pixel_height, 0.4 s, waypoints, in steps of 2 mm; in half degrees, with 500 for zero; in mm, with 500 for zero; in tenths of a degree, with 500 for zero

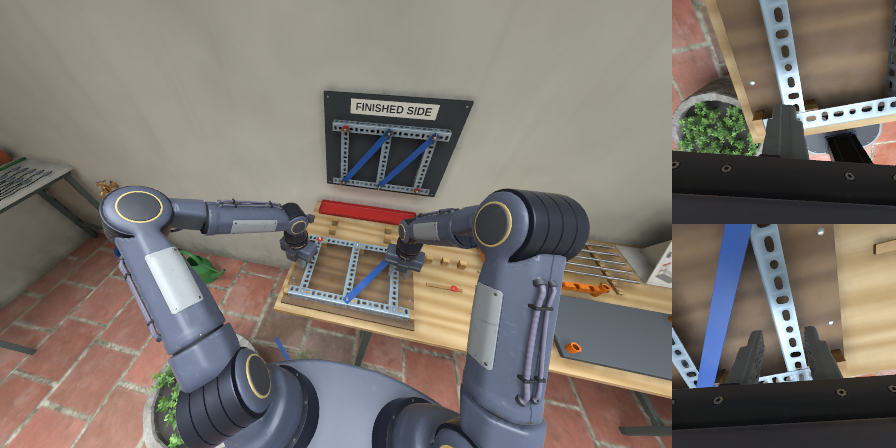R 212 679 398, -1 100 0, 94 0 -35, 38. L -117 658 423, 0 100 0, 88 0 -48, 0. Base. Camera 1593, 0 73 68, 100 0 0

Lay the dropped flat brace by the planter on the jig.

R397273459501500500500 L300264469501500500500 B432500500
